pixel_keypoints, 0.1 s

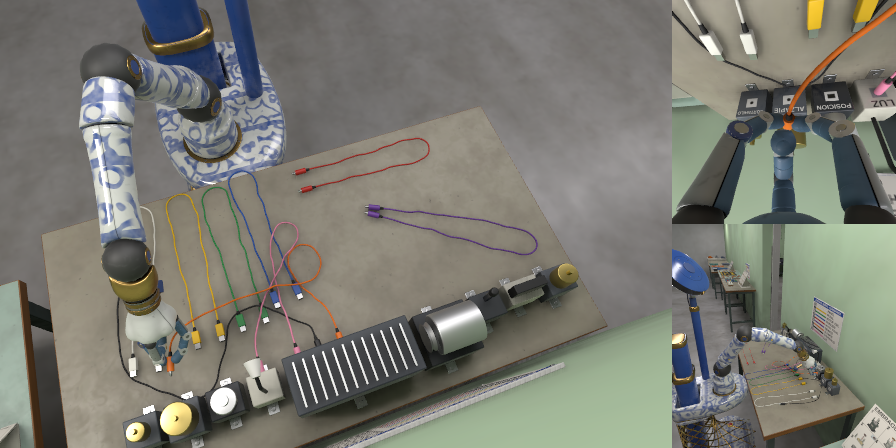R -331 267 927, 6 83 56, 93 15 -32, 13, tips 0 -7 146, 10 13 142, 17 -10 95. Base. Camera 1086, 2 -40 -92

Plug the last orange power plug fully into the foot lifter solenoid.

R305635505323698503332700509t500513493i488483489m500500500 B500500500
